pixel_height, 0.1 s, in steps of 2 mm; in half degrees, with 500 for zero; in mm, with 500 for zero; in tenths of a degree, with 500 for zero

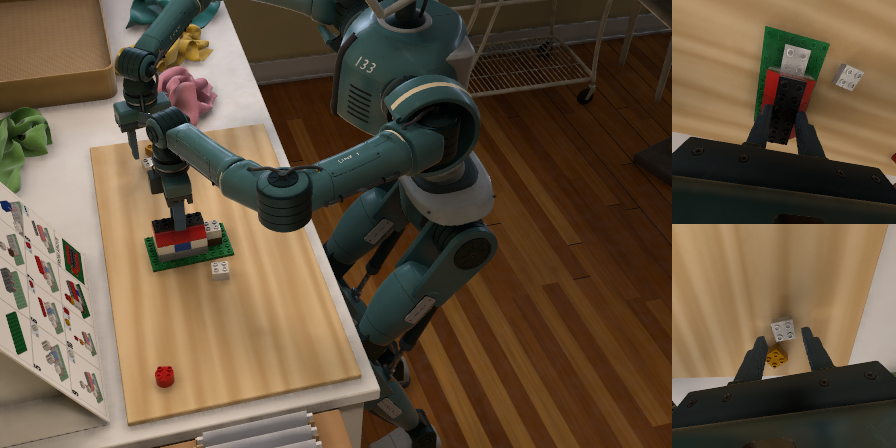R -371 1169 1578, 0 100 0, -89 0 -45, 47. L -273 1141 1322, 0 100 -1, 33 -1 -95, 31. Base. Camera 2035, 2 66 75, 100 -3 0

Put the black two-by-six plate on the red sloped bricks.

R147148433 L177219444501500500487 B500500500
